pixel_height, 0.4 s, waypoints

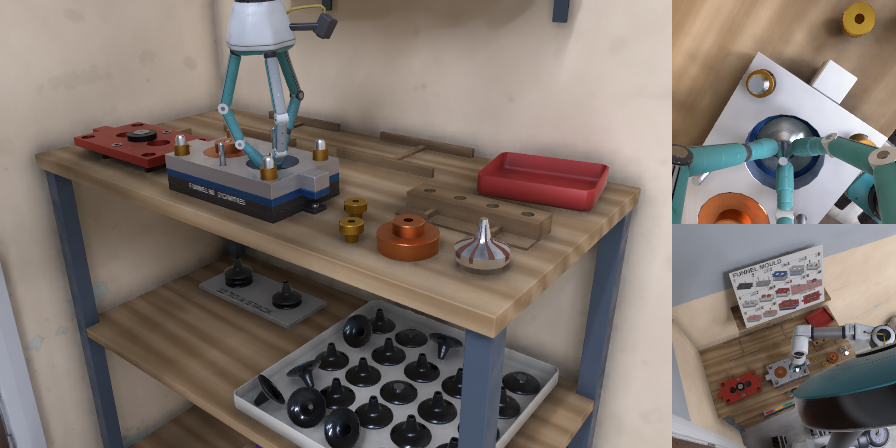R -91 256 817, 2 100 5, -60 6 -80, 13, tips 0 -13 198, 11 7 199, -10 7 199. Base. Camera 311, -1 39 92, 100 2 0

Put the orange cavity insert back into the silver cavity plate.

R271120109500498500535t500482501i516508501m484509501 B500500500
